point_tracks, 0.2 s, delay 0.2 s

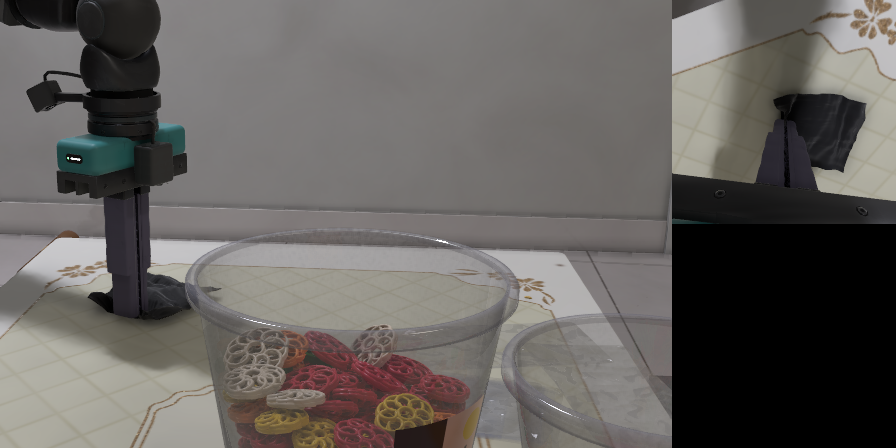R -198 75 923, -2 96 26, 48 -22 85, 2. Camera 736, 2 -96 -27
0: (124.6, 179.4, 0.891)
1: (122.1, 304.1, 0.913)
2: (137.1, 297.4, 0.932)

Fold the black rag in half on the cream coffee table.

0: (135.0, 150.0, 0.895)
1: (132.7, 274.1, 0.920)
2: (146.0, 268.5, 0.937)
